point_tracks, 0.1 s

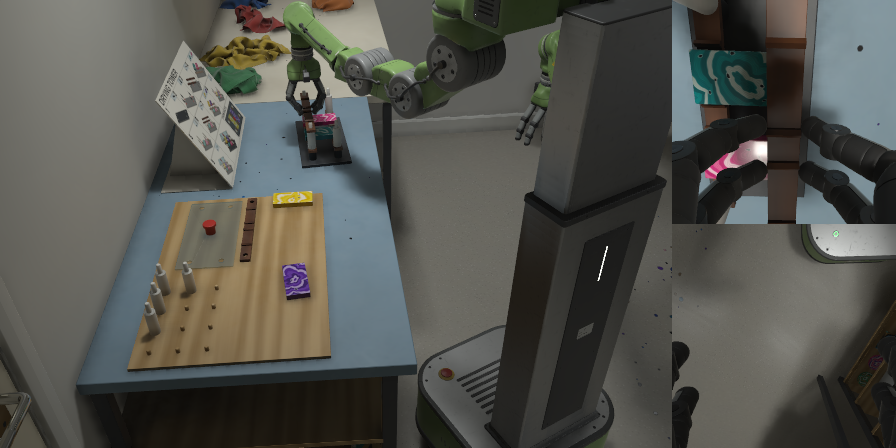R 596 -265 1800, 5 81 58, -88 31 -36, 126, tips 18 -74 147, 18 74 147, -18 74 147, -18 -74 147. L -83 -332 1783, 5 82 58, -99 11 -7, 23, tips 18 19 146, 18 -20 146, -18 -20 146, -18 19 146. Base. Camera 887, -5 -81 -58
0: (548.3, 92.1, 1.730)
1: (561.1, 124.7, 1.826)
2: (522.3, 137.5, 1.774)
3: (0.018, -0.074, 0.147)
4: (0.018, 0.074, 0.147)
5: (-0.018, 0.074, 0.147)
6: (-0.018, -0.074, 0.147)
10: (302.5, 66.4, 1.714)
11: (298.4, 107.5, 1.782)
12: (313.5, 106.0, 1.784)
13: (0.018, 0.019, 0.146)
14: (0.018, -0.020, 0.146)
15: (-0.018, -0.020, 0.146)
16: (-0.018, 0.019, 0.146)
base: (0.000, 0.000, 0.000)

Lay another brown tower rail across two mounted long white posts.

0: (548.4, 92.1, 1.730)
1: (561.2, 124.7, 1.826)
2: (522.3, 137.5, 1.774)
10: (300.2, 61.4, 1.698)
11: (295.0, 103.1, 1.766)
12: (312.3, 101.4, 1.769)
13: (0.018, 0.023, 0.146)
14: (0.018, -0.024, 0.146)
15: (-0.018, -0.024, 0.146)
16: (-0.018, 0.023, 0.146)
